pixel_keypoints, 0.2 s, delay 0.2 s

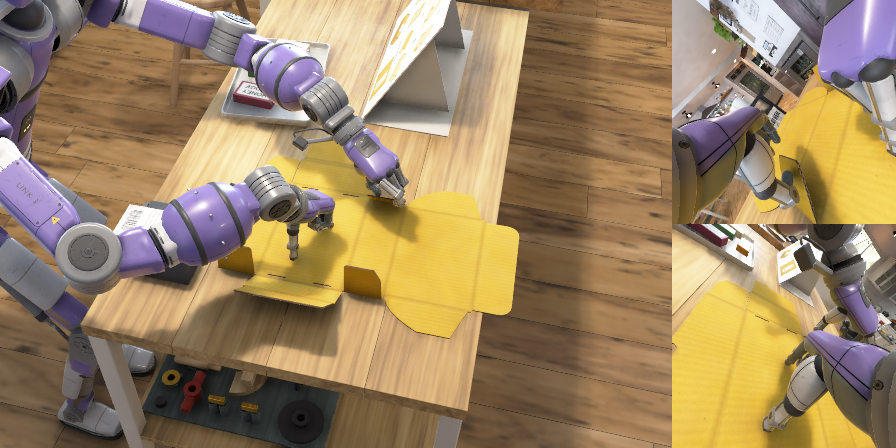R -47 23 1457, 4 71 70, 61 -58 55, 58, tips 14 -4 125, 15 94 127, 6 45 66, -10 41 58. L 101 -43 1473, 41 70 59, -52 -35 78, 30, tips 16 -16 107, 16 -78 108, 6 -43 74, -10 -41 66. Base. Camera 1088, 1 -69 -72

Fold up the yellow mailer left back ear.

R469453505463539508484509502t501504501i501500500m500500499r500501499 L524432506542495504555507507t500500499i500500500m500500500r500500500 B500500500
